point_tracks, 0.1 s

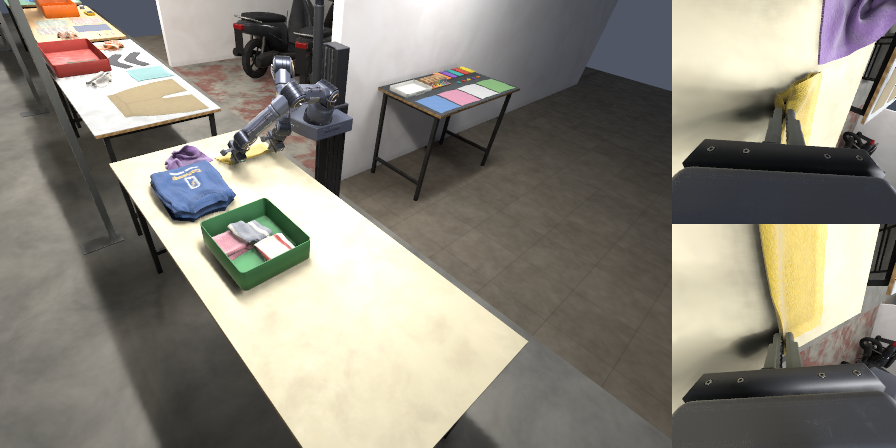R -360 -413 2019, -44 27 85, -45 -89 5, 5. L -533 -335 1903, -45 27 85, -45 -89 5, 6. Base. Camera 1045, 8 -76 -64
0: (276.1, 137.6, 1.916)
1: (270.4, 149.9, 2.018)
2: (268.4, 145.9, 2.020)
10: (237.2, 148.1, 1.801)
11: (231.0, 156.2, 1.904)
12: (233.2, 160.6, 1.902)
base: (0.000, 0.000, 0.000)

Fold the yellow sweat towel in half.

0: (276.9, 139.2, 1.916)
1: (271.1, 151.3, 2.018)
2: (269.2, 147.4, 2.019)
10: (238.0, 149.9, 1.800)
11: (231.8, 157.8, 1.903)
12: (233.9, 162.2, 1.902)
